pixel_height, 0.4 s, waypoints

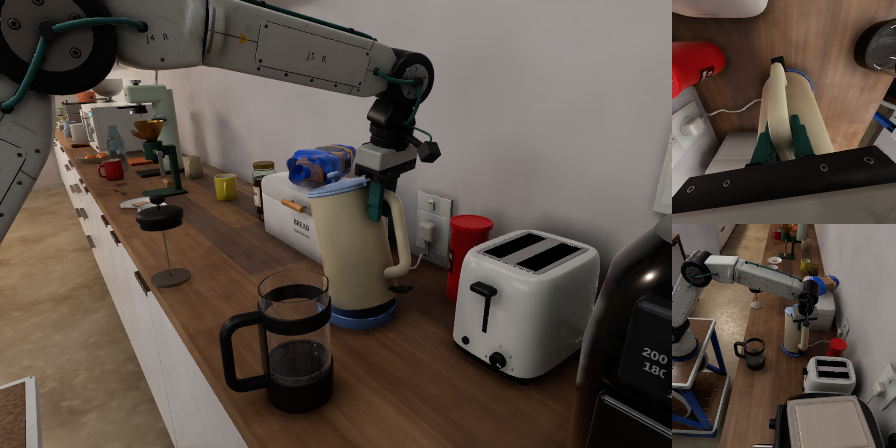R 71 226 693, -10 99 13, -66 3 -75, 20. Camera 436, -1 34 94, 100 2 0

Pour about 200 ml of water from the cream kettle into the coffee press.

R380212208506501507481
